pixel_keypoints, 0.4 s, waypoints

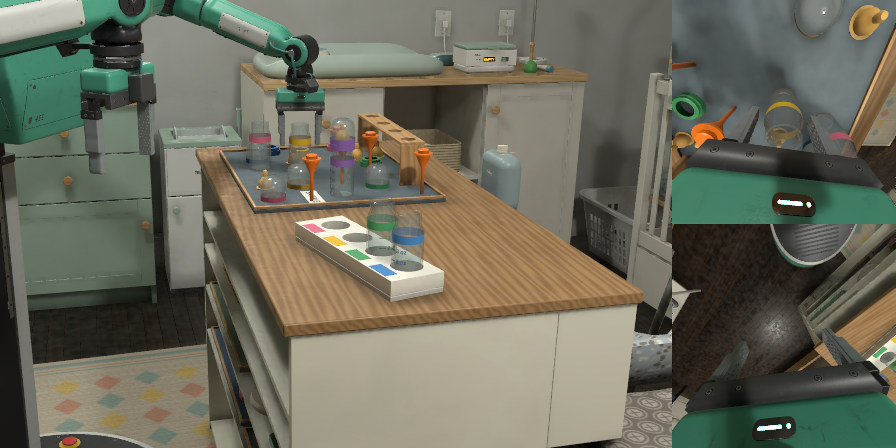R -291 -94 1252, -1 95 30, 35 -28 90, 110. L -85 -199 2165, -2 95 31, -99 3 -15, 72. Base. Camera 1385, 1 -95 -30

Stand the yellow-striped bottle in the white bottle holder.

R283265500260411500313382500 L463299500444375500482374500 B500500499
